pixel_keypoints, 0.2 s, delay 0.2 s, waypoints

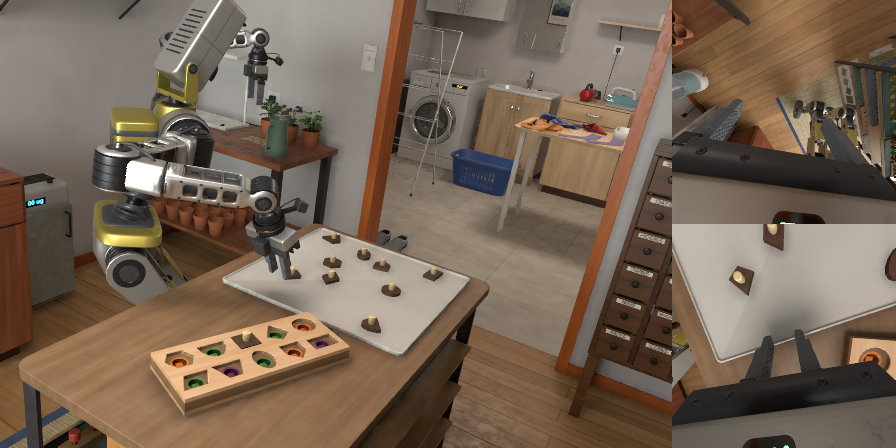R -126 102 1349, 10 78 62, 79 31 -52, 30. L -287 -447 2130, -13 92 36, 37 39 -84, 110. Base. Camera 690, 13 -92 -36

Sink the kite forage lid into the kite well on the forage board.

R448489572446541568463551572 L421260500 B500500500
